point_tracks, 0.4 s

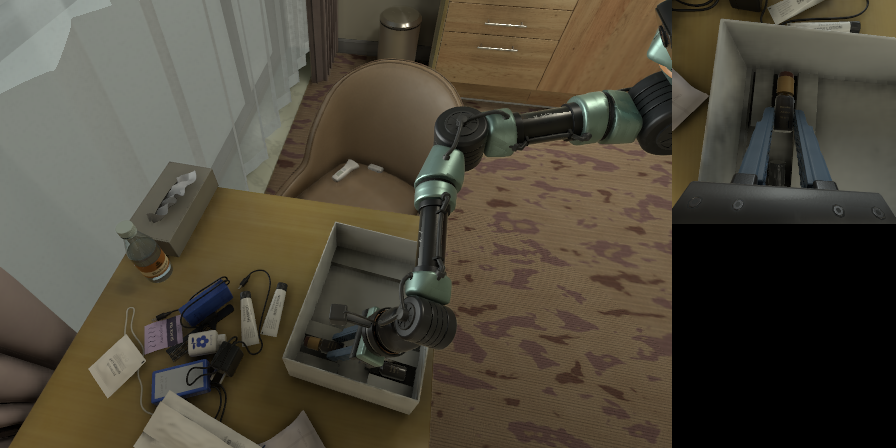R 1 220 686, -47 38 80, 30 -78 55, 22. Camera 740, -2 -58 -81
0: (372.1, 335.7, 0.590)
1: (332.1, 357.1, 0.674)
2: (339.1, 334.7, 0.697)

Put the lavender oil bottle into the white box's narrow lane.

0: (371.6, 338.8, 0.604)
1: (334.3, 353.5, 0.694)
2: (337.6, 343.1, 0.705)
